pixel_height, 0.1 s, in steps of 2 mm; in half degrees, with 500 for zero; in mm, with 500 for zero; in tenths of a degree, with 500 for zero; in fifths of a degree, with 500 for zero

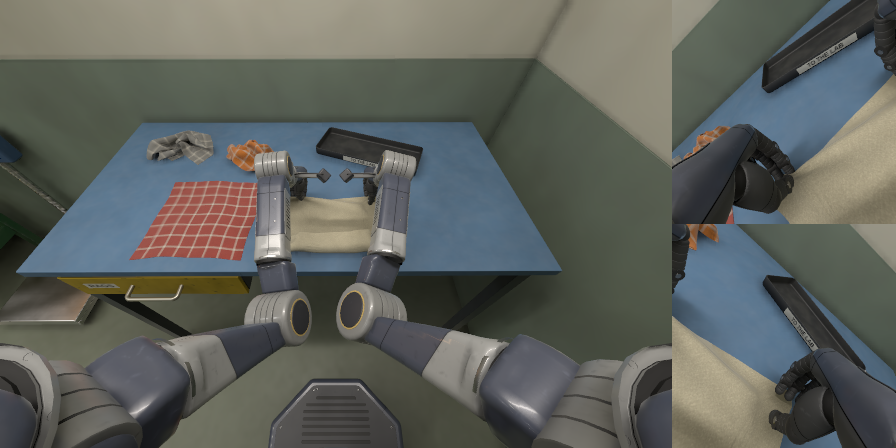R 101 559 538, -1 100 1, -8 -2 100, 19, tips 15 30 125, 21 64 125, 4 64 125, -13 65 122, -28 66 109. L -105 557 537, 0 100 2, -9 2 -100, 0, tips 15 -44 122, 21 -56 125, 4 -53 124, -12 -51 122, -28 -53 110. Base. Head 0 52. Camera 1463, 0 79 61, 100 0 0

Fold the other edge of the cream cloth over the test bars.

R368196451500500500505t500499500i500501500m500501500r500501500l500501500 L300195453t503487495i499511496m500501500r500499500l500500500 B500500500
